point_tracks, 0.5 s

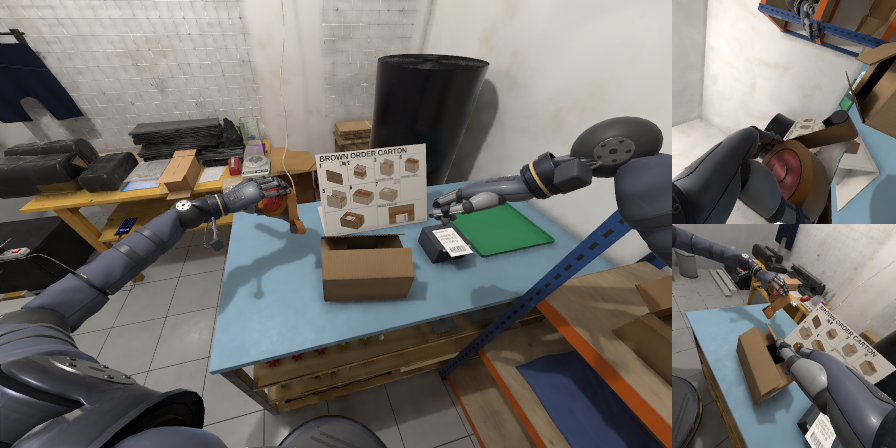R 244 20 440, -12 83 55, -68 -47 56, 0, tips 64 95 80, 23 80 105, 4 84 111, -13 79 106, -32 69 91. L -186 -68 674, 46 0 89, -74 55 39, 96, tips 16 12 123, 21 -104 125, 4 -104 126, -12 -101 122, -27 -98 106. Base. Head 17 43. Camera 1398, 0 -73 -68
0: (489.9, 175.7, 0.374)
1: (464.4, 235.9, 0.434)
2: (454.3, 230.9, 0.446)
3: (0.064, 0.095, 0.080)
4: (0.023, 0.080, 0.105)
5: (0.004, 0.084, 0.111)
6: (-0.013, 0.079, 0.106)
7: (-0.032, 0.069, 0.091)
10: (239.7, 196.1, 0.568)
11: (261.5, 211.4, 0.697)
12: (285.9, 188.7, 0.652)
13: (0.016, 0.012, 0.123)
14: (0.021, -0.104, 0.125)
15: (0.004, -0.104, 0.126)
16: (-0.012, -0.101, 0.122)
17: (-0.027, -0.098, 0.106)
base: (0.000, 0.000, 0.000)
head: (0.300, 0.749)

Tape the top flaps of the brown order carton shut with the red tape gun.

0: (489.3, 157.3, 0.356)
1: (459.8, 217.9, 0.430)
2: (449.4, 213.4, 0.438)
3: (0.064, 0.095, 0.079)
4: (0.023, 0.081, 0.105)
7: (-0.032, 0.070, 0.092)
10: (229.3, 203.9, 0.522)
11: (263.6, 207.7, 0.647)
12: (283.8, 193.7, 0.578)
13: (0.013, -0.026, 0.125)
14: (0.019, -0.074, 0.129)
15: (0.005, -0.087, 0.126)
16: (-0.011, -0.093, 0.123)
head: (0.298, 0.749)
